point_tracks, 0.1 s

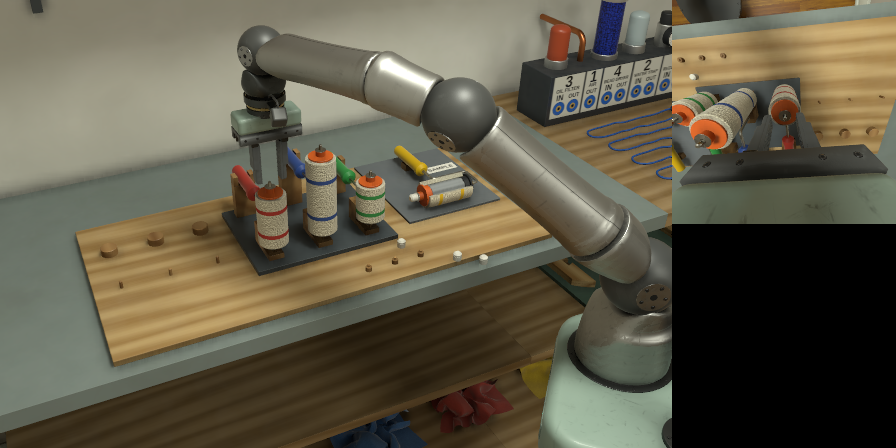R -116 -89 1306, 1 84 54, -91 23 -34, 34. Base. Camera 825, -1 -84 -54
0: (264.6, 109.2, 1.242)
1: (283.3, 169.3, 1.316)
2: (254.4, 175.7, 1.297)
base: (0.000, 0.000, 0.000)

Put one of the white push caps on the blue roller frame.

0: (277.6, 103.2, 1.221)
1: (295.8, 164.6, 1.294)
2: (266.6, 171.1, 1.276)
